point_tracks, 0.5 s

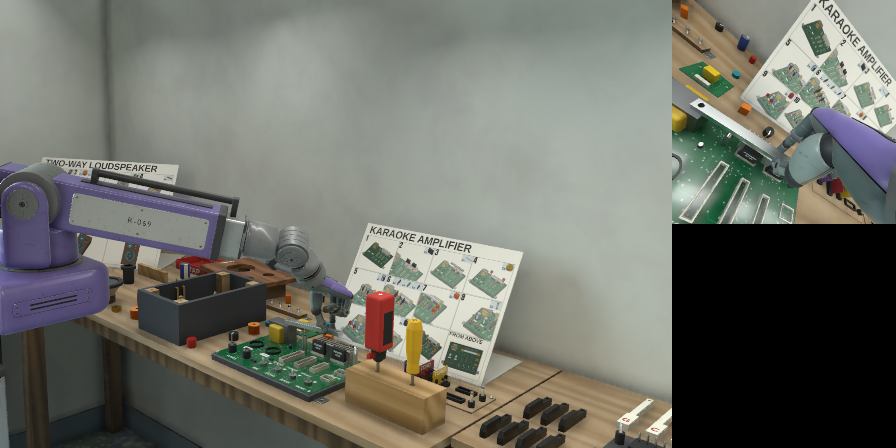R -16 225 1637, 1 98 20, 71 -15 68, 0, tips 16 38 122, 17 61 122, 7 32 70, -8 28 64, -17 30 56. Base. Camera 646, 3 -98 -21
0: (327.0, 272.8, 1.613)
1: (324.3, 327.1, 1.630)
2: (330.9, 324.8, 1.644)
3: (0.016, 0.038, 0.122)
4: (0.017, 0.061, 0.122)
5: (0.007, 0.032, 0.070)
6: (-0.008, 0.028, 0.064)
7: (-0.017, 0.030, 0.056)
base: (0.000, 0.000, 0.000)

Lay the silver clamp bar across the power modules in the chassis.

0: (338.4, 278.4, 1.596)
1: (333.5, 332.9, 1.614)
2: (339.8, 330.7, 1.629)
3: (0.018, 0.057, 0.113)
4: (0.019, 0.044, 0.117)
5: (0.007, 0.032, 0.071)
6: (-0.009, 0.028, 0.063)
7: (-0.016, 0.031, 0.057)
